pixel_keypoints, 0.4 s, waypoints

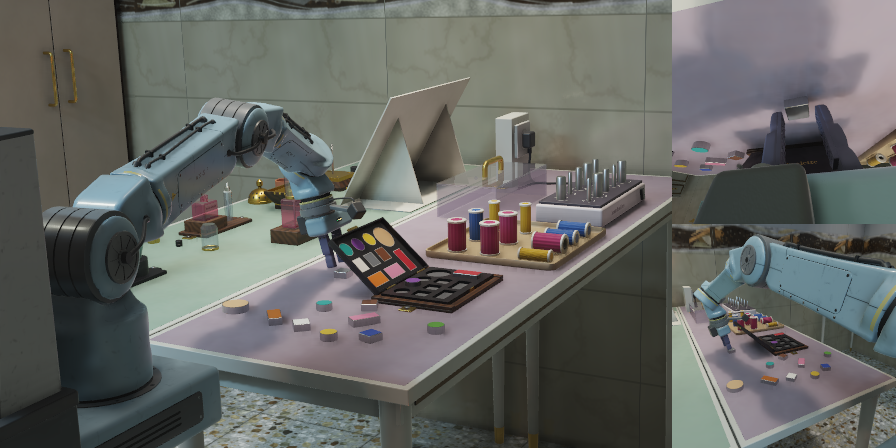R -7 67 2076, 25 96 11, 47 -22 85, 32. Camera 1375, -5 -97 -23

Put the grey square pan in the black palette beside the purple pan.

R485470498
